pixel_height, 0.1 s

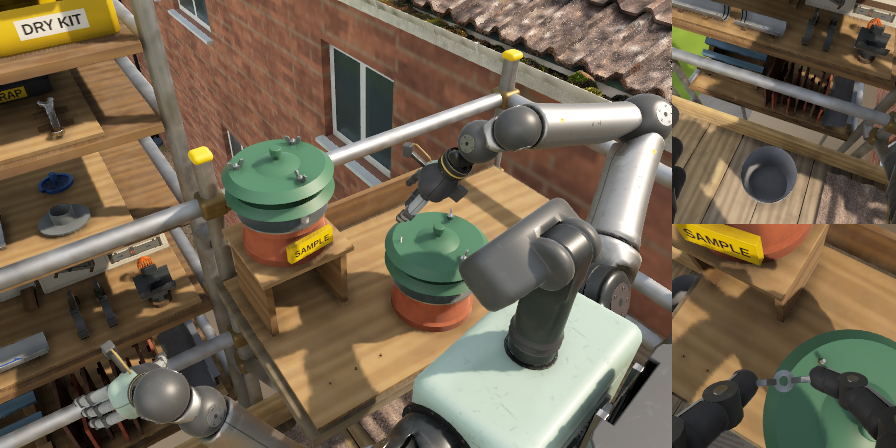R 125 687 884, -49 83 27, 43 -4 90, 32, tips 0 -26 145, 23 78 145, 0 24 146, -23 82 144. L -406 812 555, -57 64 52, 67 0 74, 126, tips 0 76 145, 23 -74 146, 0 -74 147, -23 -74 146. Base. Camera 1052, -2 63 77, 100 4 0

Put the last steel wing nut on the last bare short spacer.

R408215322500487501486t500508498i500501500m500488496r500500500 L125383240500500500500t500499500i500500500m500499500r500500500 B500500500
